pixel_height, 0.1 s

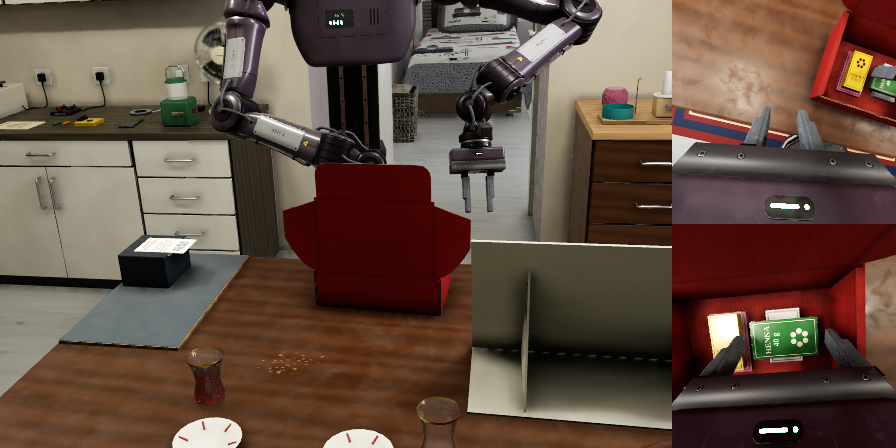R 27 604 1326, -10 94 -33, -96 0 27, 104. L 272 509 1404, -1 90 -43, -100 1 4, 34. Base. Camera 658, -2 35 93, 100 5 0

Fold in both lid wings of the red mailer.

R362251092499498500497 L478204158501516498500 B500500500
